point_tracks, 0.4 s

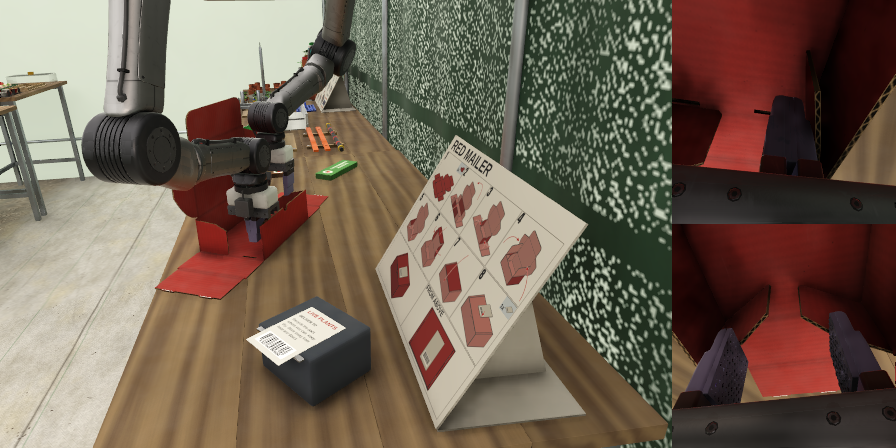R -153 -90 1236, 3 93 38, -95 -9 31, 66. L -171 21 1075, 4 92 39, 94 10 -33, 0. Base. Camera 1277, -4 -92 -39
0: (269.2, 138.8, 1.191)
1: (289.3, 187.9, 1.223)
2: (257.6, 185.6, 1.249)
10: (249.7, 179.7, 1.028)
11: (259.8, 233.3, 1.072)
12: (251.6, 232.4, 1.078)
base: (0.000, 0.000, 0.000)

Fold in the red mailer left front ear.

0: (271.4, 143.5, 1.197)
1: (292.2, 192.1, 1.230)
2: (259.6, 189.7, 1.257)
10: (254.2, 179.3, 1.029)
11: (264.1, 232.9, 1.073)
12: (255.8, 232.0, 1.079)
